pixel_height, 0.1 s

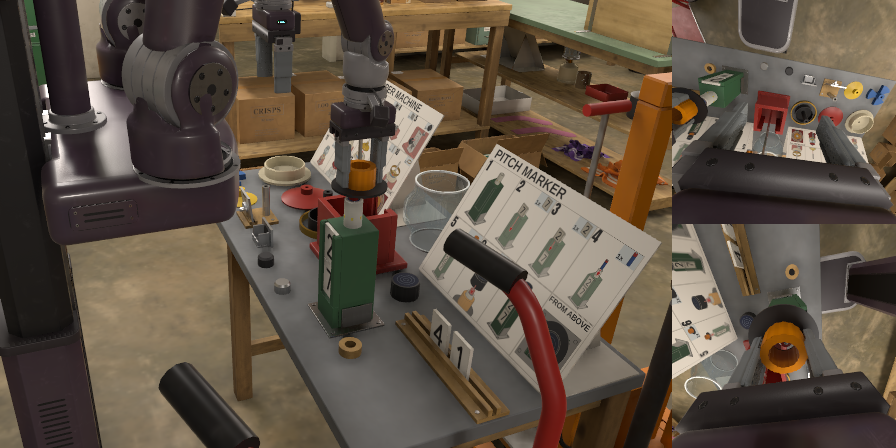R 55 453 1025, 0 100 -1, -91 -1 -41, 51. L -100 342 1196, 0 100 0, -38 0 92, 94. Base. Camera 743, 2 47 88, 100 -4 0

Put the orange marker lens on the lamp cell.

R355172288501500500490 L272077401 B500500500
